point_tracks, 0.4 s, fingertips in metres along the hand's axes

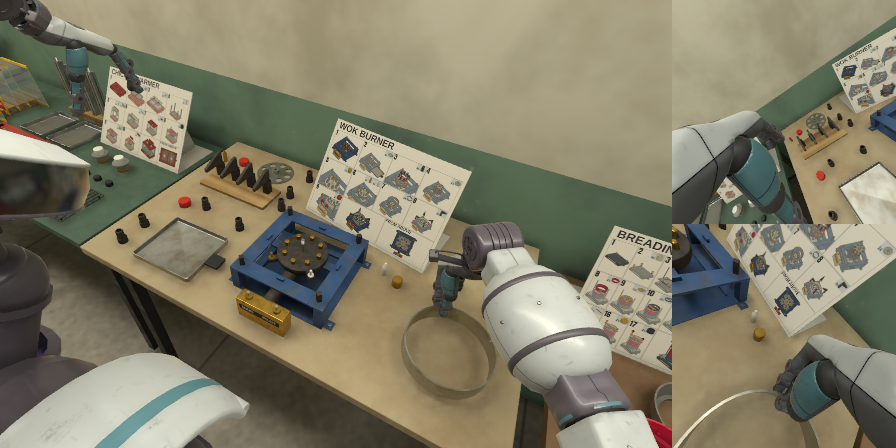R 254 195 860, -10 92 39, 10 -38 92, 0, tips 21 46 153, 33 64 155, 9 66 154. L -515 -290 819, -6 74 67, -46 58 -67, 119, tips 21 14 152, 33 -129 154, 9 -130 154. Base. Camera 768, 6 -73 -68
0: (453.8, 260.9, 0.814)
1: (443.1, 307.9, 0.851)
2: (441.6, 302.9, 0.870)
3 thumb: (0.021, 0.046, 0.153)
4 index: (0.033, 0.064, 0.155)
5 middle: (0.009, 0.066, 0.154)
10: (85.0, 36.3, 0.738)
11: (77.3, 105.0, 0.772)
12: (132.2, 84.1, 0.866)
13 thumb: (0.021, 0.014, 0.152)
14 index: (0.033, -0.129, 0.154)
15 middle: (0.009, -0.130, 0.154)
base: (0.000, 0.000, 0.000)

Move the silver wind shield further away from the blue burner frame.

0: (454.8, 262.9, 0.820)
1: (443.3, 309.3, 0.857)
2: (441.9, 304.4, 0.876)
3 thumb: (0.025, 0.071, 0.144)
4 index: (0.030, 0.053, 0.150)
5 middle: (0.008, 0.056, 0.149)
10: (84.7, 36.1, 0.738)
11: (77.0, 104.9, 0.772)
12: (132.0, 83.9, 0.866)
15 middle: (0.008, -0.130, 0.154)
